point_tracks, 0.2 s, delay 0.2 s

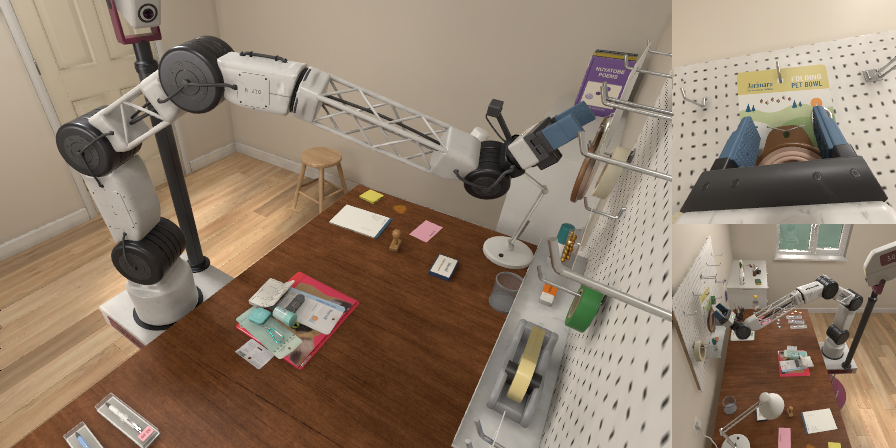R 413 -178 669, 50 -35 -79, -64 46 -61, 66. Camera 901, 1 -81 -58
0: (515.3, 153.4, 0.764)
1: (582.5, 111.8, 0.696)
2: (569.4, 126.9, 0.643)

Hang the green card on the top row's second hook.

0: (474.5, 143.2, 0.802)
1: (541.1, 110.5, 0.740)
2: (521.9, 126.4, 0.677)
